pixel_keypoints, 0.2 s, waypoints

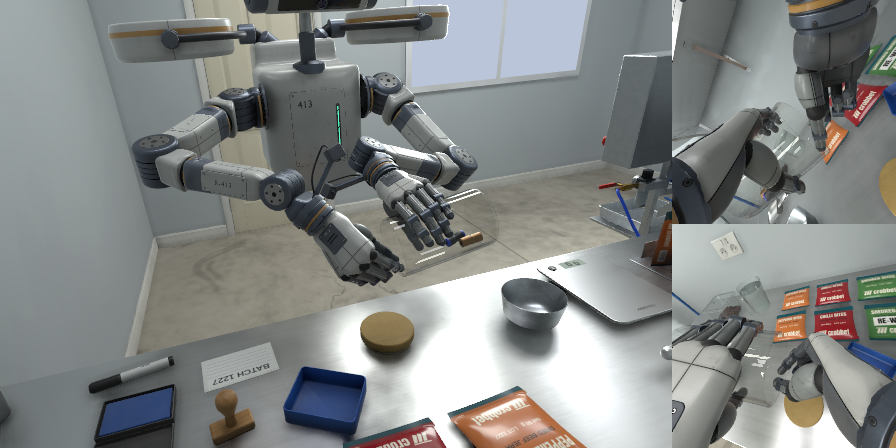R 98 65 681, 76 37 53, 26 58 -77, 0, tips 15 35 124, 16 56 125, 6 44 74, -10 40 65, -21 39 59. L 146 30 677, 51 86 -9, 0 10 99, 94, tips 15 4 124, 22 -108 120, 4 -102 127, -12 -103 123, -28 -105 101. Camera 526, -6 -90 -42

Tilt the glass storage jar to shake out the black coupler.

R503519500554550503560565497t500499500i499505501m500500500r500500500l500500500 L543434497580524488590520510t498468501i500506502m500521500r501504501
